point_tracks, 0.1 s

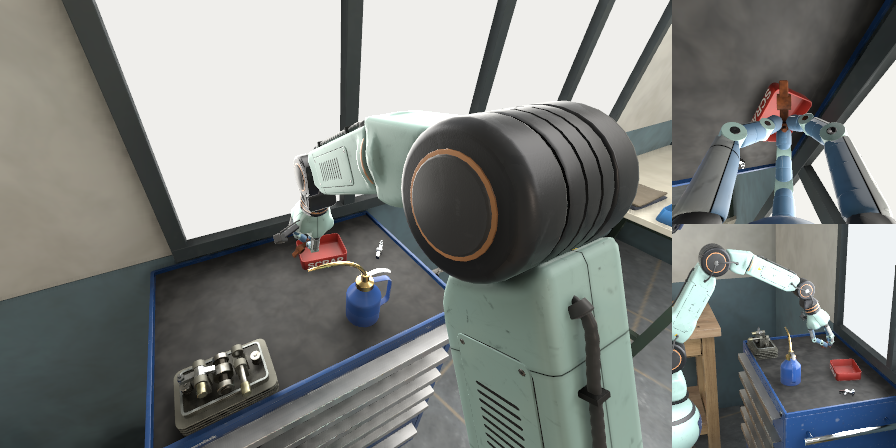R -67 38 715, -15 51 85, -26 -85 46, 5, tips 0 -11 146, 10 6 146, -8 4 145. Base. Camera 566, 0 -81 -58
0: (312.1, 212.2, 0.613)
1: (309.0, 243.0, 0.709)
2: (306.8, 234.2, 0.721)
3: (0.000, -0.011, 0.146)
4: (0.010, 0.006, 0.146)
5: (-0.008, 0.004, 0.145)
base: (0.000, 0.000, 0.000)

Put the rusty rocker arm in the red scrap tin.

0: (322.4, 206.0, 0.647)
1: (317.2, 232.2, 0.748)
2: (314.9, 225.4, 0.756)
3: (0.000, 0.000, 0.140)
4: (-0.002, -0.004, 0.138)
5: (0.002, -0.002, 0.140)
